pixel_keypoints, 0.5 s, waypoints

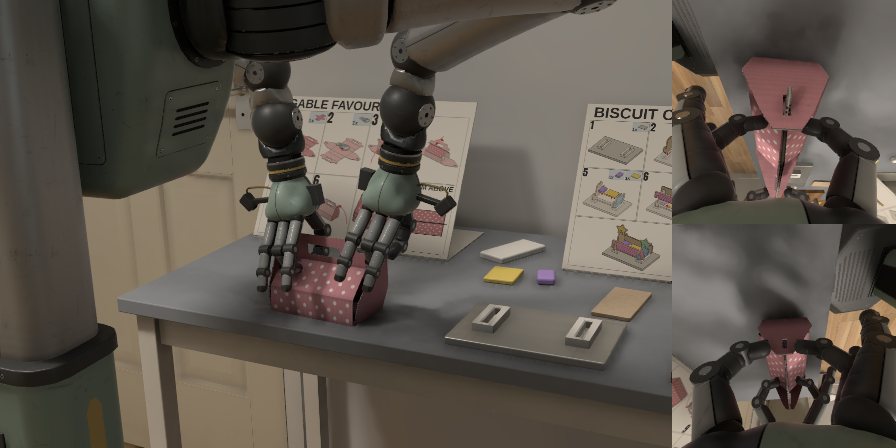R 71 56 1290, -12 92 36, -53 25 -81, 24, tips 0 -23 129, 23 87 141, 0 18 129, -23 86 141. L -44 70 1374, 19 96 18, 53 -26 81, 31, tips 0 25 128, 23 -89 139, 0 -24 130, -23 -89 140. Base. Camera 1261, -4 -96 -27

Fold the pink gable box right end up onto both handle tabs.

R556443502544550500536558511t500505498i500494503m500496499r500495503 L456457501477562496464573505t500497500i500500500m500505499r500500499 B500500500
